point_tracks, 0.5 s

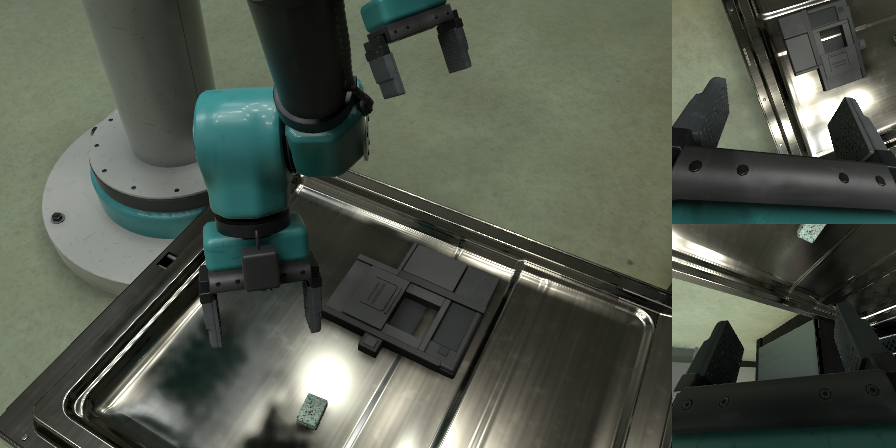R -72 97 608, 5 93 36, 98 -12 18, 86. L 113 -189 763, 35 91 21, -84 40 -36, 94. Camera 681, -1 -67 -74
0: (251.1, 206.9, 0.565)
1: (209.8, 327.7, 0.598)
2: (315.3, 311.8, 0.617)
10: (393.6, -22.4, 0.737)
11: (387.8, 87.6, 0.742)
12: (459.5, 59.1, 0.783)

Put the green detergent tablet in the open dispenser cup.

0: (274.8, 229.4, 0.584)
1: (246.2, 324.0, 0.655)
2: (310.9, 358.7, 0.588)
